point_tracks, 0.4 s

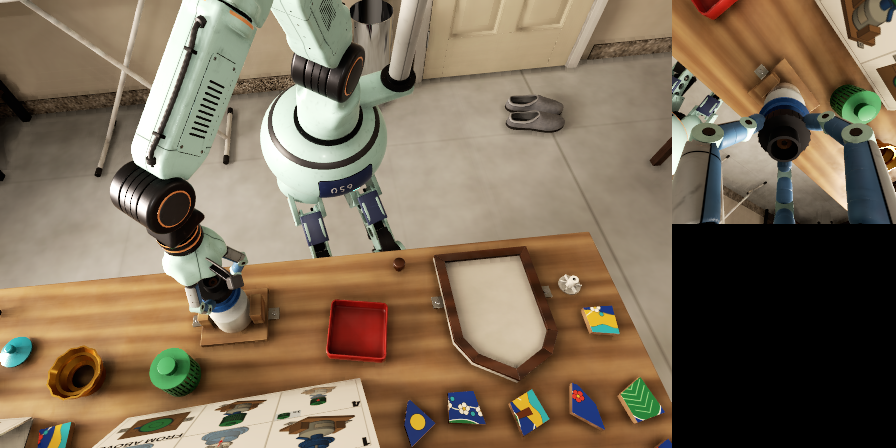R -207 104 734, 6 55 83, -91 37 -18, 50, tips 0 -32 146, 28 16 146, -29 18 146. Base. Camera 810, -6 -55 -83
0: (189.8, 248.8, 0.634)
1: (233.4, 275.8, 0.741)
2: (194.2, 292.0, 0.728)
3: (0.000, -0.032, 0.146)
4: (0.028, 0.016, 0.146)
5: (-0.029, 0.018, 0.146)
base: (0.000, 0.000, 0.000)

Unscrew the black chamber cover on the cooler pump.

0: (188.1, 248.4, 0.634)
1: (219.4, 269.5, 0.748)
2: (205.4, 297.8, 0.720)
3: (0.000, 0.003, 0.128)
4: (-0.011, -0.007, 0.119)
5: (0.013, -0.009, 0.116)
